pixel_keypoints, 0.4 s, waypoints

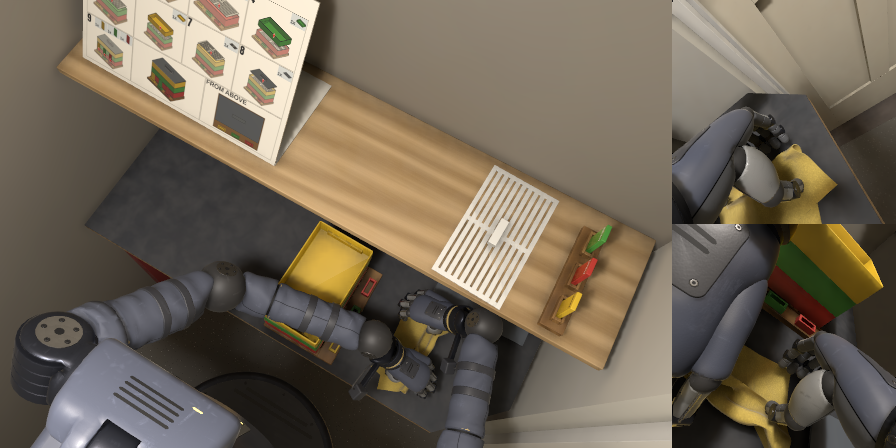R 187 226 1380, -3 34 94, -85 -51 16, 46, tips 15 16 124, 21 77 125, 4 77 125, -13 78 122, -27 80 110. L 154 350 1335, -2 35 94, -88 -45 14, 50, tips 15 -14 124, 21 -79 125, 4 -79 125, -12 -80 122, -28 -81 110. Base. Camera 2115, 3 -35 -94

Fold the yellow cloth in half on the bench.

R589630507591657507569636506t500500500i500500500m500500500r500500500l500500500 L575725506552723506583748505t500500500i500500500m500500500r500500500l500500500
